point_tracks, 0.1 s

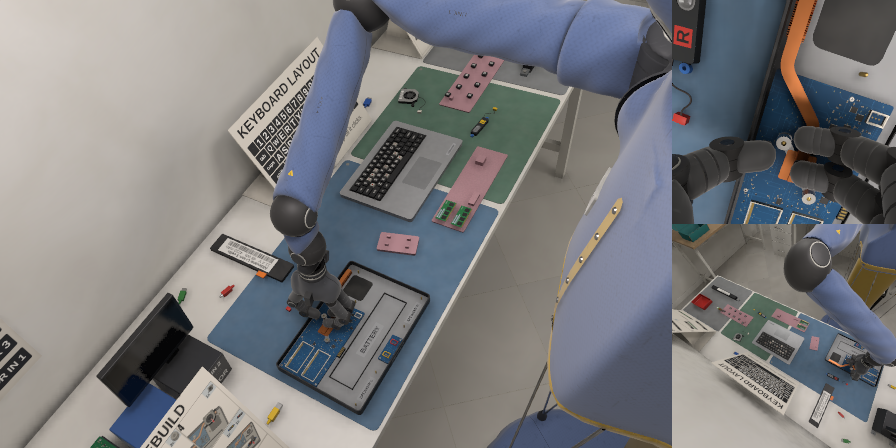R -30 219 1413, 11 66 75, 94 17 -29, 12, tips 0 -18 159, 15 17 160, -15 16 160. Base. Camera 1239, -14 -63 -77
0: (315.4, 287.0, 1.323)
1: (315.7, 315.4, 1.417)
2: (328.6, 318.4, 1.408)
3: (0.000, -0.018, 0.159)
4: (0.015, 0.017, 0.160)
5: (-0.015, 0.016, 0.160)
base: (0.000, 0.000, 0.000)

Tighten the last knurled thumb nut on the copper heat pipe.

0: (315.6, 286.7, 1.324)
1: (316.3, 318.1, 1.413)
2: (330.0, 316.1, 1.412)
4: (0.015, 0.017, 0.161)
5: (-0.015, 0.017, 0.160)
